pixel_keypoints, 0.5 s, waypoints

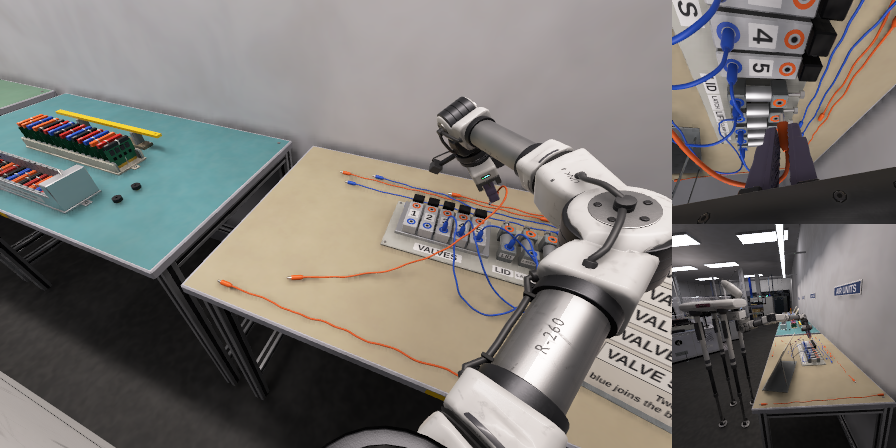R 371 -71 716, 58 61 54, 4 -69 73, 10. Base. Camera 592, 0 -73 -69

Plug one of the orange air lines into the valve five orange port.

R625434568646479575643471563 B500500500
